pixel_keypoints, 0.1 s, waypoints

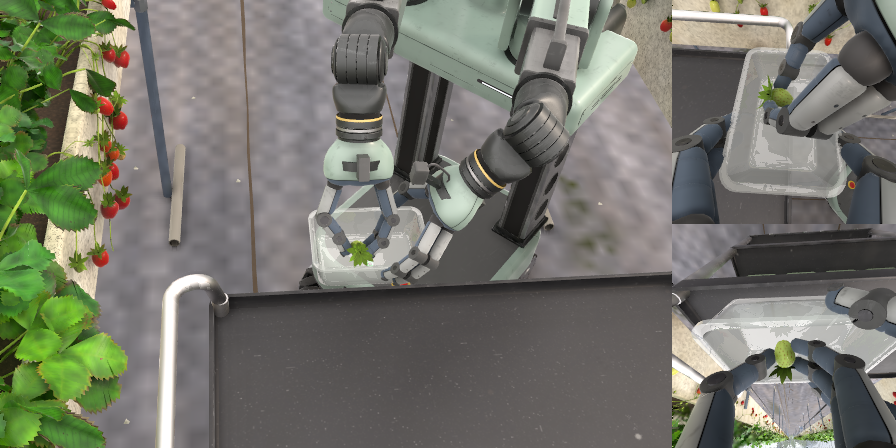R 29 27 1037, 0 94 34, 99 -4 12, 14, tips 0 -16 145, 12 15 146, -12 16 147. L 74 25 1048, -68 54 49, -11 -74 66, 94, tips 0 57 146, 12 -55 147, -12 -53 147. Camera 1786, 6 -67 -74

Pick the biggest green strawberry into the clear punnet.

R524412506507540505538538505t500495500i500505500m500505500 L619453499547487495559569504t500497500i500503500m500503500
